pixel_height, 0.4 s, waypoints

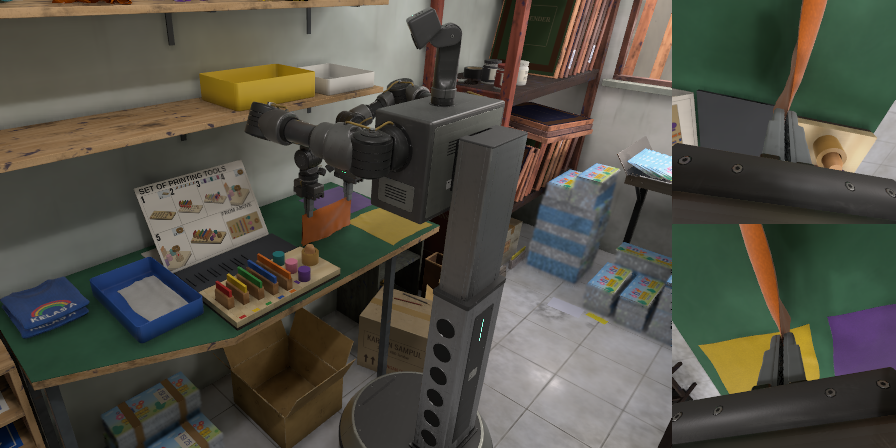R 60 754 1706, 0 100 0, -70 0 71, 3. L -82 758 1564, 0 100 0, 70 0 -71, 3. Base. Camera 895, 1 46 89, 100 -2 0

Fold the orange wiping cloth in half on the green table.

R347194146500499500502 L308211142500499500503 B500500500
